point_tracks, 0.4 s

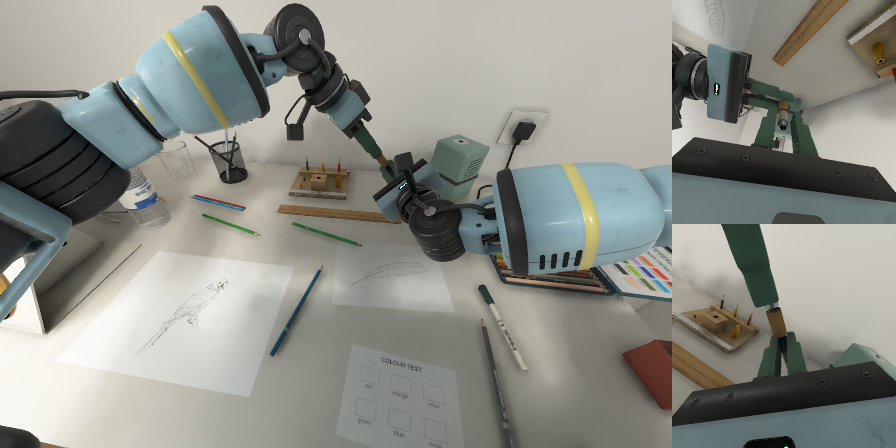R 114 -119 484, -17 -62 76, 76 -58 -30, 10. L 69 -149 439, 62 47 63, -29 -61 74, 21. Base. Camera 368, 0 -73 -68
0: (411.6, 197.4, 0.393)
1: (382.0, 172.2, 0.489)
2: (393.3, 163.3, 0.480)
10: (331.9, 96.6, 0.363)
11: (366.2, 143.3, 0.454)
12: (374.8, 151.0, 0.424)
base: (0.000, 0.000, 0.000)

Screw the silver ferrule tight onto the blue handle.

0: (411.6, 197.4, 0.393)
1: (383.8, 170.8, 0.488)
2: (391.4, 164.8, 0.482)
10: (332.1, 94.1, 0.360)
11: (366.4, 141.9, 0.451)
12: (375.1, 149.5, 0.420)
